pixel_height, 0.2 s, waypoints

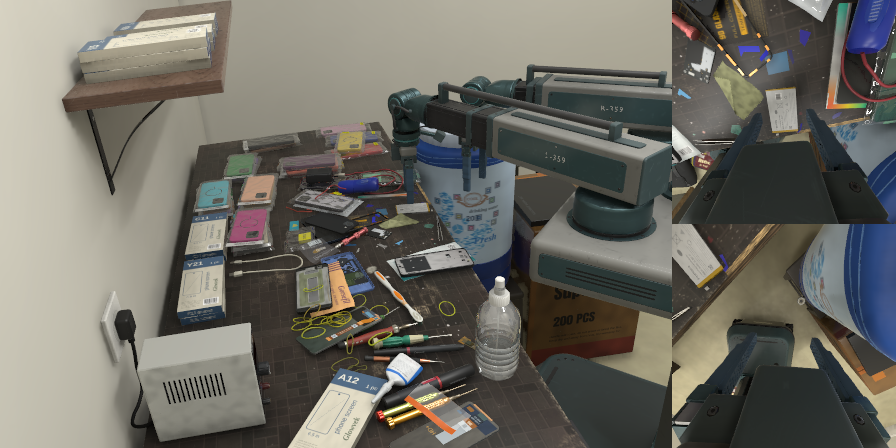R 305 686 1469, 0 100 0, 60 0 80, 80. L 126 686 1425, 0 100 0, 1 0 100, 65. Camera 735, -4 47 88, 100 9 0

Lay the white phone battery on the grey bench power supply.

R474180045 L408193045
